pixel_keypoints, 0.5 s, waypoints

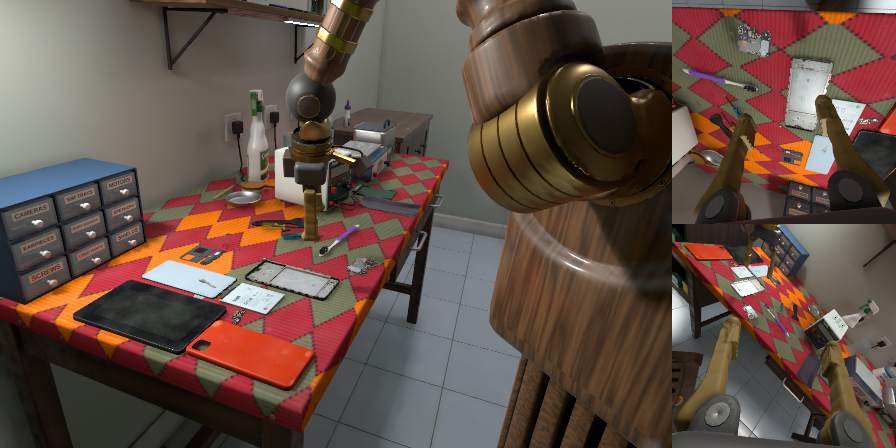R 318 -169 787, -94 31 14, -12 -68 72, 100. L -39 -11 725, -1 81 58, -5 58 -81, 75. Camera 401, 5 -92 -40

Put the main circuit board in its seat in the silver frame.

R732331501681391501655341501 L522423644514528602536505585
